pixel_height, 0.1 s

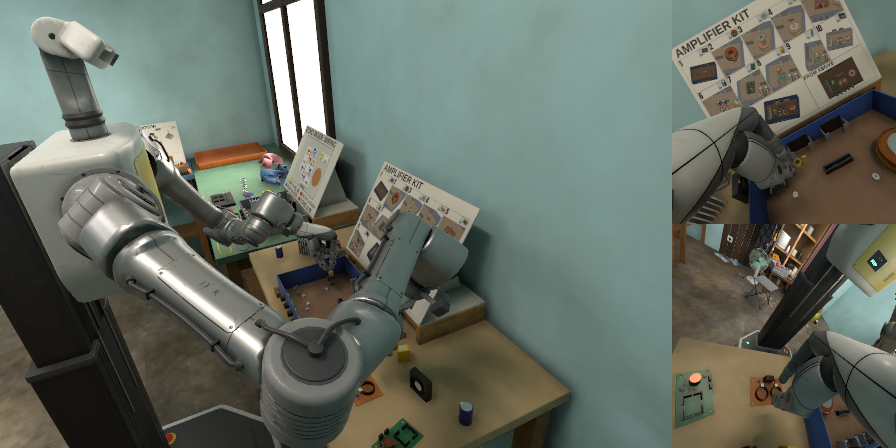R 38 560 567, 0 100 0, -99 0 13, 6, tips 16 34 135, 17 66 135, 7 47 80, -11 43 71. L -68 581 916, 14 98 -12, -92 9 -37, 0, tips 17 -42 134, 18 -55 135, 7 -49 68, -11 -47 60. Base. Camera 684, -4 44 90, 100 8 0

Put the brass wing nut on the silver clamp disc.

R378349124500500500501t499500499i499500500m500500500r500500501 L332275103499509500500t502480492i504520491m500500500r500501500 B500500500
